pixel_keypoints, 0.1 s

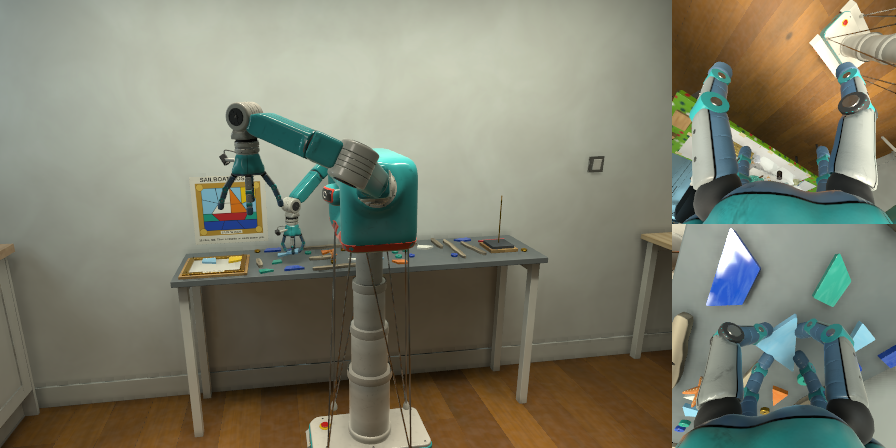R -196 121 2177, 3 96 27, -4 -27 96, 36, tips 0 -25 123, 24 0 122, 0 24 122, -26 0 123. L -212 -50 1178, 2 97 26, -14 -25 96, 126, tips 0 73 123, 73 0 123, 0 -73 123, -73 0 123. Base. Camera 738, -2 -97 -26

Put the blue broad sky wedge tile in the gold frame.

R451499502455539505451535497t500509496i488500495m499487495r516500494 L411397500 B500500500
